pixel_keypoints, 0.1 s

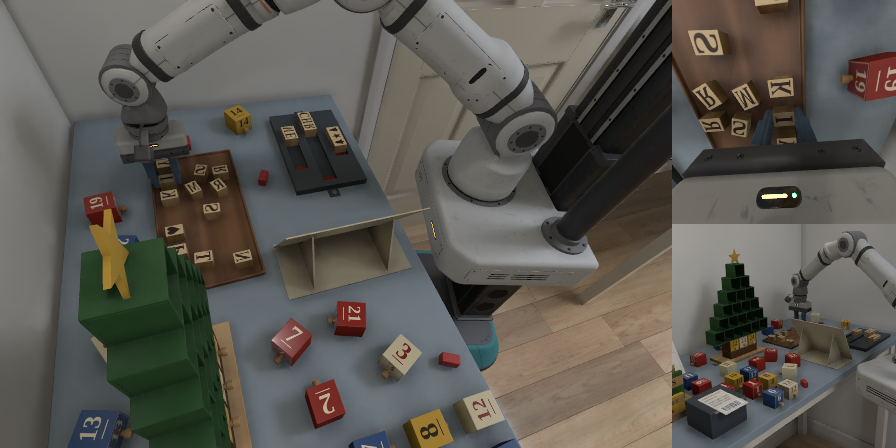R -336 -90 743, -11 60 79, -93 21 -29, 29. Base. Camera 601, 11 -60 -79

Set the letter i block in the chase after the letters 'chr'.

R314358497336429492325431503
